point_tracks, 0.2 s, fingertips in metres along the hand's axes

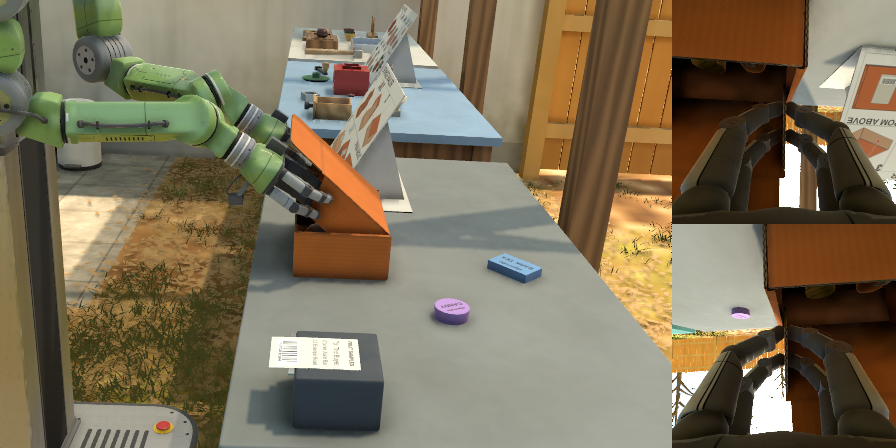R -29 -35 1337, 81 54 24, -1 -39 92, 0, tips 19 -4 146, 18 9 146, -18 9 146, -18 -5 146. L -38 -117 1553, 81 53 25, -7 -33 94, 0, tips 18 7 147, 18 -7 147, -18 -6 147, -18 7 146. Base. Camera 1384, 6 -93 -36
0: (260.8, 164.6, 1.309)
1: (318.2, 205.0, 1.328)
2: (318.3, 200.8, 1.346)
3 thumb: (0.019, -0.004, 0.146)
4 index: (0.018, 0.009, 0.146)
5 middle: (-0.018, 0.009, 0.146)
6 ring: (-0.018, -0.005, 0.146)
10: (266.8, 131.5, 1.523)
11: (315.9, 163.7, 1.562)
12: (316.3, 166.3, 1.544)
13 thumb: (0.018, 0.007, 0.147)
14 index: (0.018, -0.007, 0.147)
15 middle: (-0.018, -0.006, 0.147)
16 ring: (-0.018, 0.007, 0.146)
base: (0.000, 0.000, 0.000)

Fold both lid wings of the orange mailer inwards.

0: (260.2, 166.3, 1.309)
1: (317.9, 206.3, 1.328)
2: (317.9, 202.1, 1.347)
3 thumb: (0.019, 0.007, 0.141)
4 index: (0.018, -0.007, 0.139)
5 middle: (-0.018, -0.007, 0.138)
6 ring: (-0.018, 0.010, 0.139)
10: (266.1, 132.5, 1.524)
11: (315.6, 164.2, 1.563)
12: (315.9, 166.9, 1.544)
13 thumb: (0.018, -0.005, 0.140)
14 index: (0.018, 0.011, 0.138)
15 middle: (-0.018, 0.010, 0.139)
16 ring: (-0.018, -0.008, 0.139)
